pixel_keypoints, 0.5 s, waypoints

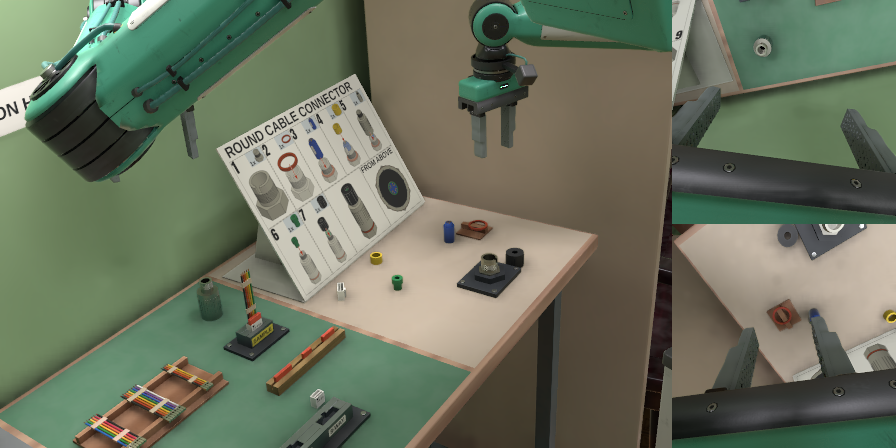R 263 -132 1351, 10 88 46, -83 33 -45, 49. L -265 -92 1176, 9 88 46, -85 31 -43, 110. Base. Camera 1528, -9 -88 -46

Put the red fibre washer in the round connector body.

R640378586655461582627479582 L301286500275424500359386500 B500500500
